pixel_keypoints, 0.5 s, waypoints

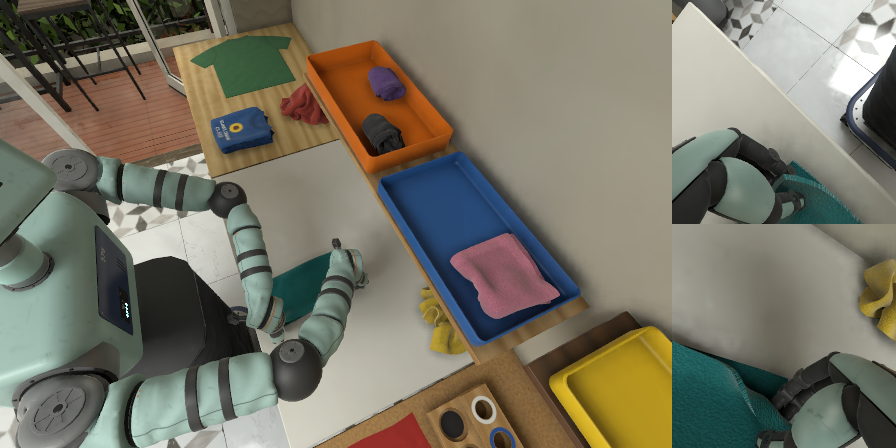R 33 174 928, -44 39 81, 90 20 39, 20, tips 12 23 105, 18 55 105, 3 55 105. L -174 273 873, -24 -8 97, -36 -92 -17, 0, tips 14 -35 104, 20 -45 105, 4 -44 104. Base. Camera 1696, 1 -51 -86

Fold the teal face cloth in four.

R534565499509584502524584503t500499500i500502500m500502500 L439673500t501482492i497511495m500505497 B500500500
